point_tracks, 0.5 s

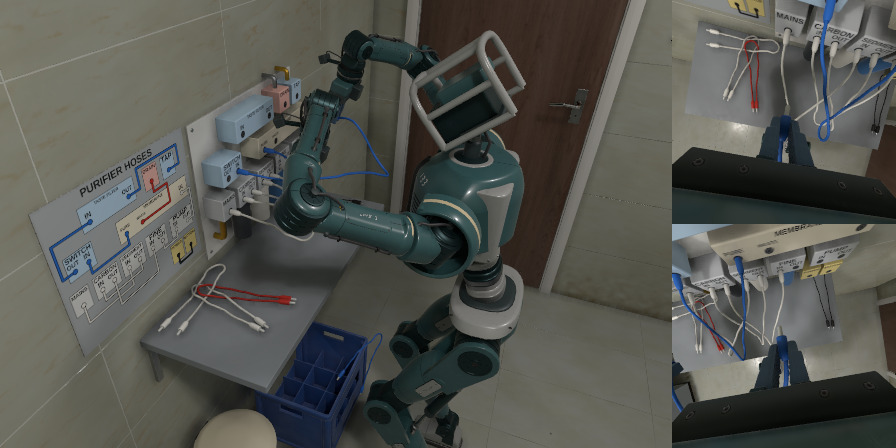R -3 -294 1380, -28 71 64, 38 -53 76, 13. L -91 -111 1232, -30 71 63, 39 -51 76, 13. Base. Camera 1763, 1 -83 -56
0: (346.9, 77.1, 1.303)
1: (331.7, 118.5, 1.368)
2: (336.2, 114.1, 1.392)
10: (311.1, 137.7, 1.156)
11: (301.0, 174.8, 1.245)
12: (295.0, 180.7, 1.220)
base: (0.000, 0.000, 0.000)

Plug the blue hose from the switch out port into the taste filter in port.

0: (352.8, 79.3, 1.300)
1: (328.7, 115.0, 1.365)
2: (330.9, 112.3, 1.381)
10: (286.0, 150.5, 1.179)
11: (268.2, 179.5, 1.268)
12: (263.7, 182.9, 1.253)
